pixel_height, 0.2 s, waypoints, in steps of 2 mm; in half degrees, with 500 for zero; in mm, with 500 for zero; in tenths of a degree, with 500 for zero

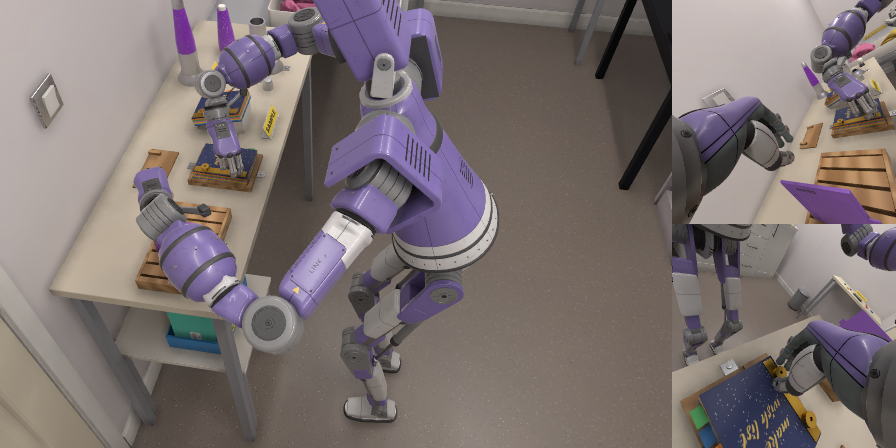R -250 1100 1111, -1 100 0, 33 0 -94, 19, tips 15 30 124, 24 64 125, 6 63 125, -10 40 66. L -365 955 875, -18 89 42, 36 46 -81, 13, tips 15 -33 124, 24 -61 125, 7 -61 125, -10 -40 66. Base. Camera 2012, 1 77 64, 100 -2 0

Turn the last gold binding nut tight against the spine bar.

R233167456500478500494t500502500i500496500m500496500r500500499 L160195528500500500500t500500500i500500500m500501500r500500500 B500500500
